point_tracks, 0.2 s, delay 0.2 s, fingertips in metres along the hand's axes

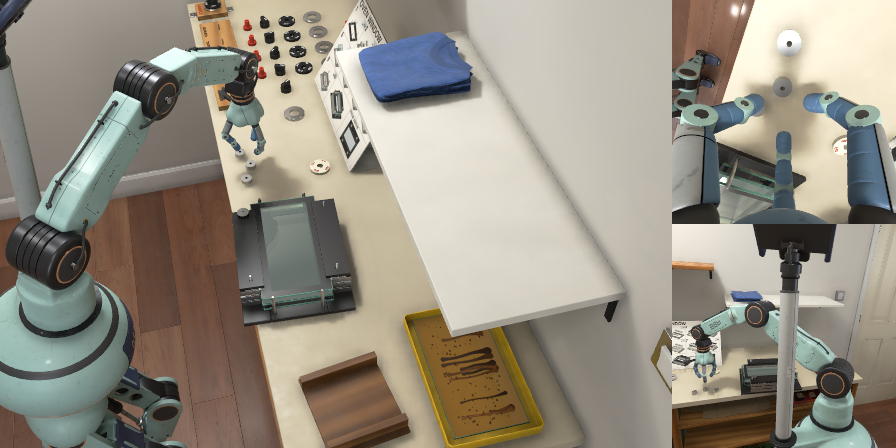R -227 -209 2126, 3 68 73, 98 -18 13, 46, tips 0 -31 146, 27 15 147, -27 15 147. Base. Camera 1491, -3 -68 -73
0: (243.3, 106.9, 2.039)
1: (235.8, 145.1, 2.122)
2: (260.8, 141.0, 2.130)
3 thumb: (0.000, -0.031, 0.146)
4 index: (0.027, 0.015, 0.147)
5 middle: (-0.027, 0.015, 0.147)
base: (0.000, 0.000, 0.000)

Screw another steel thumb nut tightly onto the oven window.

0: (244.7, 116.8, 2.063)
1: (237.3, 154.1, 2.146)
2: (262.1, 149.8, 2.155)
5 middle: (-0.027, 0.016, 0.147)
